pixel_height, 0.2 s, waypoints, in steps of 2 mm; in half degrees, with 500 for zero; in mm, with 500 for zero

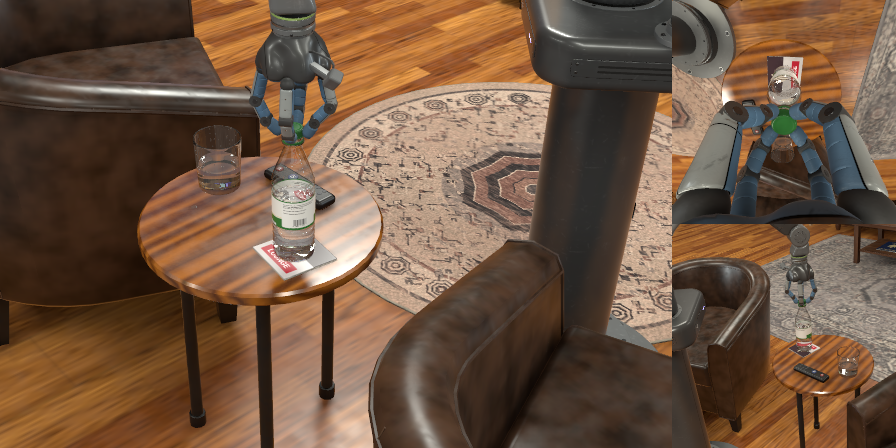R -48 708 1251, 0 100 1, -99 0 16, 26, tips 0 -19 146, 19 0 145, -1 22 146, -22 1 146. Camera 1433, 1 57 82, 100 -2 0

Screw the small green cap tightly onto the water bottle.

R293133357500566499486t499513494i483499492m500481491r520501491
